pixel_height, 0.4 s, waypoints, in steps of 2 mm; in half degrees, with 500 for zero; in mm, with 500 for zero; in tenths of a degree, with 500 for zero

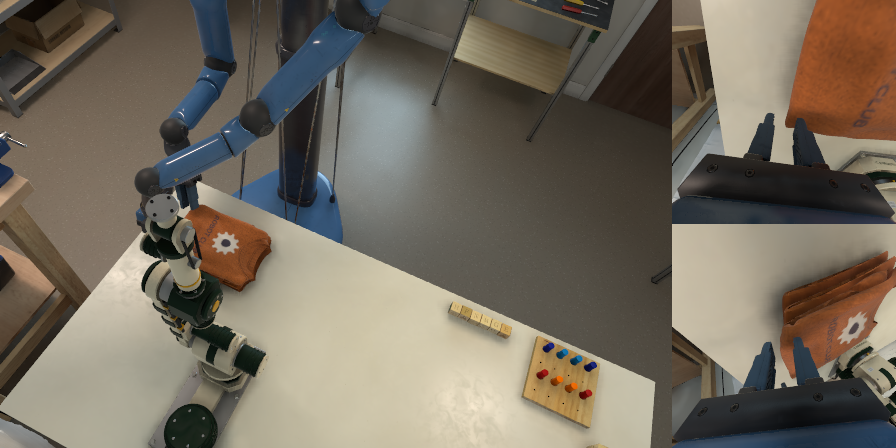R -326 1241 837, 14 84 -53, 87 -36 -34, 28. L -383 1244 697, -3 97 -26, 93 -7 -36, 29. Base. Camera 2103, 8 84 54, 100 -9 0

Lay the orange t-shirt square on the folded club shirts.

R179186466502500507500 L155231464505500506500
